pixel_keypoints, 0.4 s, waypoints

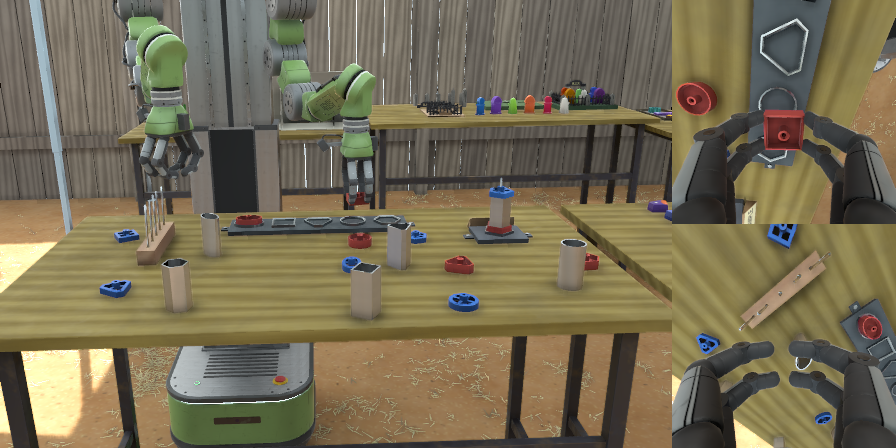R -331 -94 1318, 1 95 31, 57 -26 78, 13, tips 18 -17 129, 18 13 129, -18 13 129, -18 -13 129. L 50 -70 1515, 3 95 31, -16 -30 94, 39, tips 18 27 146, 18 -28 146, -18 -28 146, -18 27 146. Base. Camera 478, -2 -95 -31

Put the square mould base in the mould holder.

R309360468306453469325447469t500500501i500504502m500504502r500498502 L461383490463456486462463494t500478492i500533486m500533486r500467487 B500500500
